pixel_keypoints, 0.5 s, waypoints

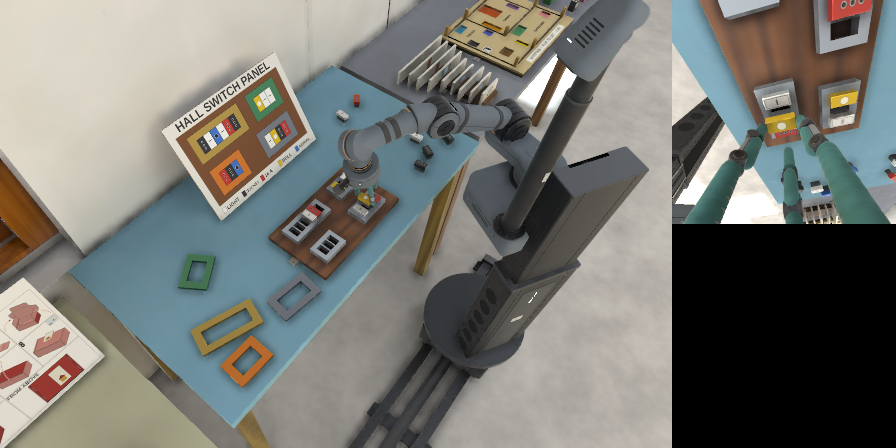R 100 -95 1506, 17 35 92, -98 -7 21, 51. Base. Camera 2219, 1 -57 -82

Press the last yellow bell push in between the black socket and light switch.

R527428501540455502521453500 B500500500
